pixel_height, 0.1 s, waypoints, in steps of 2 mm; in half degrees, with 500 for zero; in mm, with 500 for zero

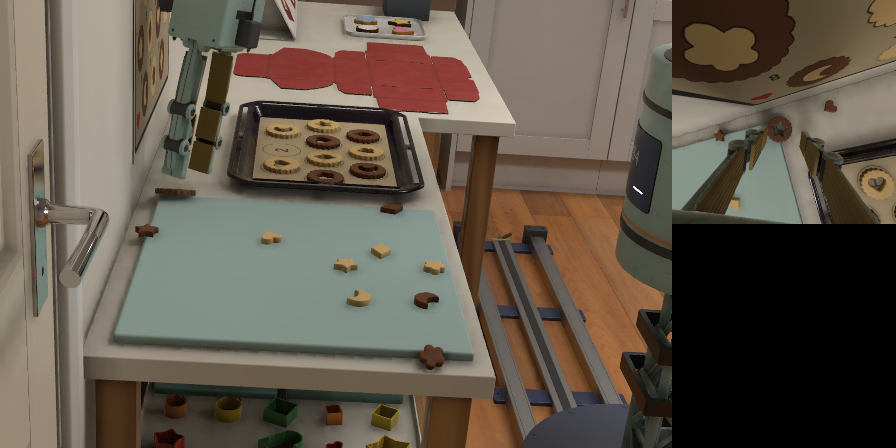R -167 538 1485, -15 98 -16, 37 21 90, 64. Camera 1399, 3 39 92, 100 -7 0

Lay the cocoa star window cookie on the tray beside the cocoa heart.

R180163426493519497500
